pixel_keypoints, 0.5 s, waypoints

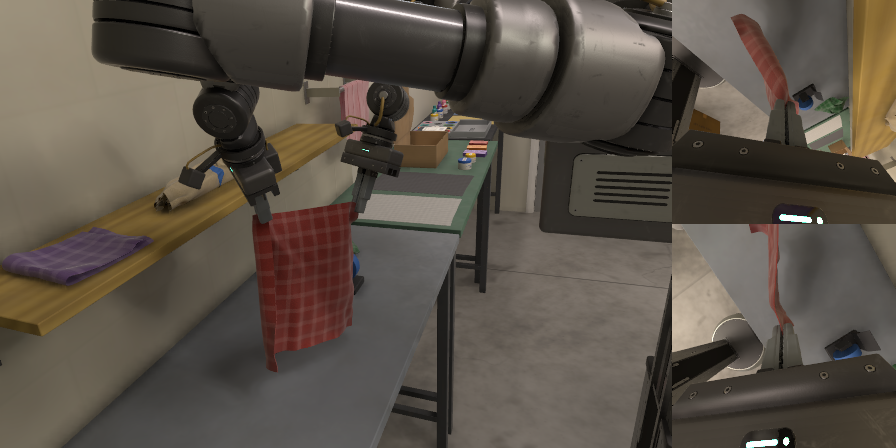R 43 -35 969, -27 96 11, -73 -28 63, 2. L -117 -18 800, 12 68 73, -46 -61 64, 2. Base. Camera 637, -8 -92 -38

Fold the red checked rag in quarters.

R539361491530454511524451507 L398422500422492504428499510 B500500500
